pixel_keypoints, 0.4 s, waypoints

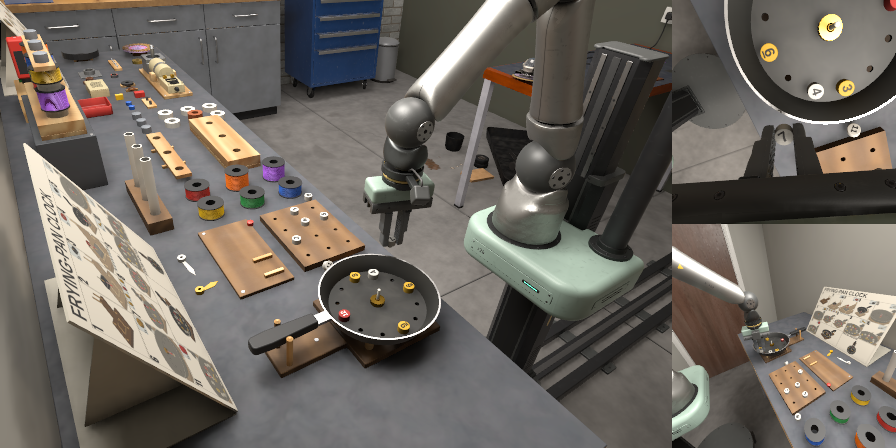R 102 25 856, -6 82 57, -96 12 -27, 18. Camera 600, 6 -82 -57

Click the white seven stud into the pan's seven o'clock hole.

R576450458570539452560535470
